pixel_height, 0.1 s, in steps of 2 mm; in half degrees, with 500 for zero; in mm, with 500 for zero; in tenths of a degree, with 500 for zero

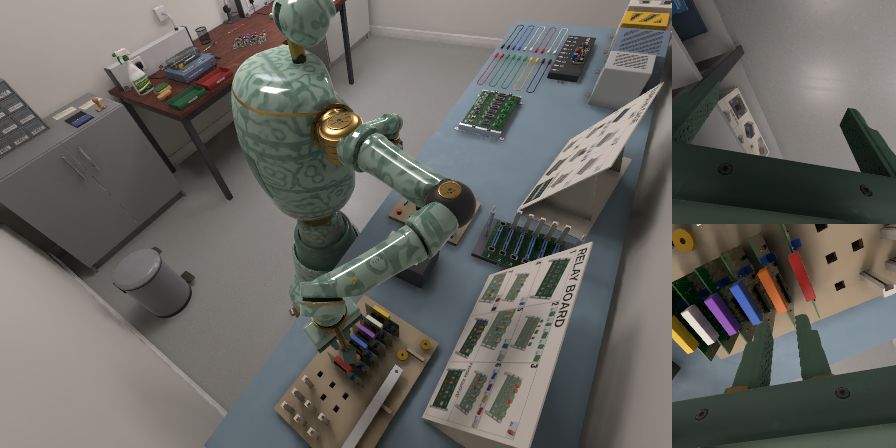R -101 731 271, 1 100 2, -79 2 -61, 22. L 96 991 1121, 0 100 0, -43 0 90, 110. Base. Camera 1697, -12 77 63, 99 15 0

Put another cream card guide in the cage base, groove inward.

R319356480499488501500 L391163353 B500500500
